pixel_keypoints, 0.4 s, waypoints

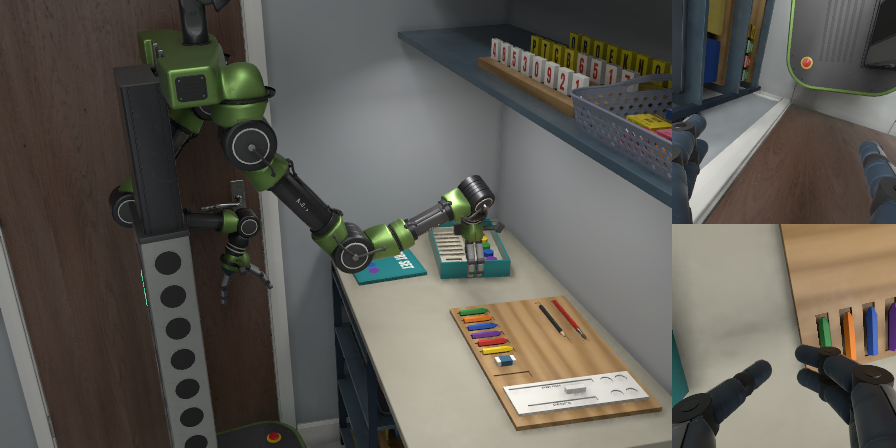R 366 122 1909, 9 96 27, 3 27 -96, 20, tips 0 -19 145, 12 18 147, -12 18 147. L -279 212 2222, 24 85 46, -91 37 -21, 126, tips 0 75 145, 12 -74 147, -12 -74 147. Base. Camera 1857, -4 -91 -41

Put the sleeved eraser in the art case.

R649551403650611413657624407t500500500i500500500m500500500 L398552500388614500432587500 B500500500
